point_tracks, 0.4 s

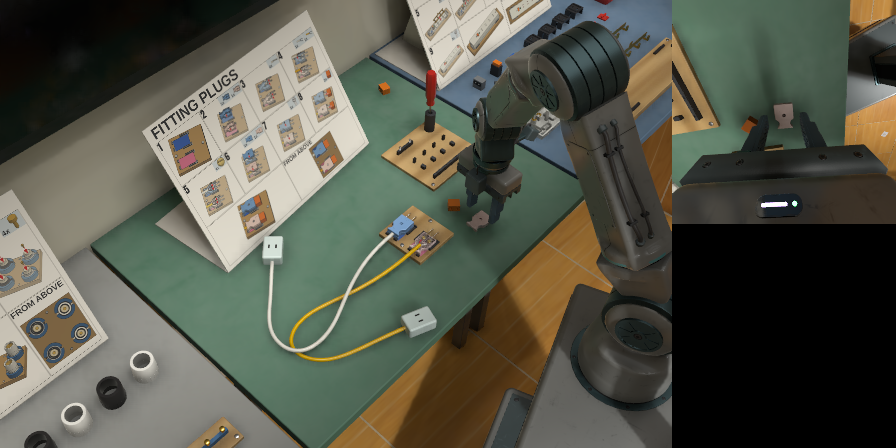R 273 -29 1510, 3 65 76, 64 57 -51, 44. Base. Camera 1932, -2 -65 -76
0: (489.9, 161.4, 1.418)
1: (469.5, 197.4, 1.526)
2: (495.1, 217.0, 1.493)
base: (0.000, 0.000, 0.000)

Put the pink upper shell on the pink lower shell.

0: (489.9, 164.4, 1.424)
1: (469.7, 200.0, 1.532)
2: (495.0, 219.7, 1.499)
